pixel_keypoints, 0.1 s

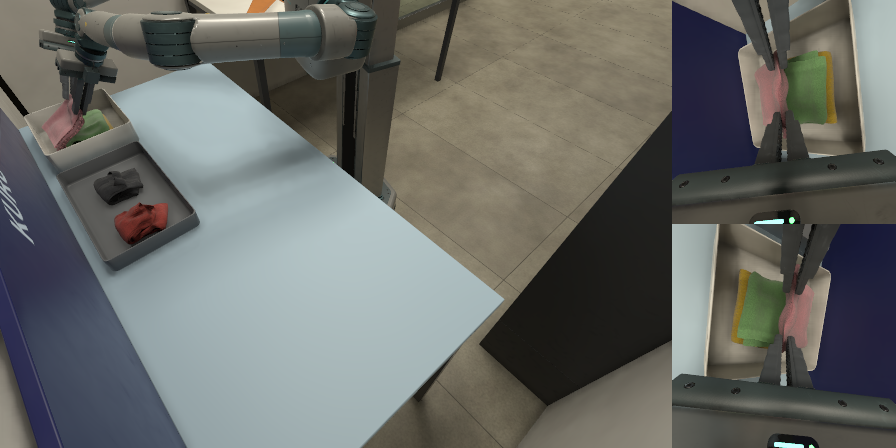R -797 -385 1118, -23 91 34, -65 12 -75, 8. L -736 -329 1072, -54 62 56, 65 -11 75, 8. Base. Camera 765, 0 -62 -79

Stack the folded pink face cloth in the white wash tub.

R242249517246312515239311521 L259281518257333515249332521 B500500500
